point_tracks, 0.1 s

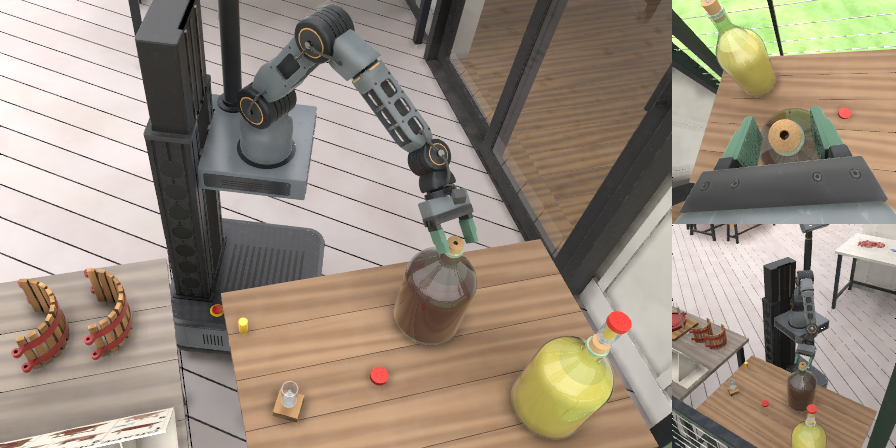R 256 39 1316, 31 95 0, -90 30 -33, 61. Base. Camera 2057, 9 -62 -78
0: (438.2, 187.6, 1.316)
1: (471.4, 235.6, 1.330)
2: (439.9, 247.2, 1.303)
base: (0.000, 0.000, 0.000)

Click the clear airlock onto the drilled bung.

0: (435.6, 184.5, 1.318)
1: (468.8, 232.4, 1.332)
2: (437.3, 243.9, 1.305)
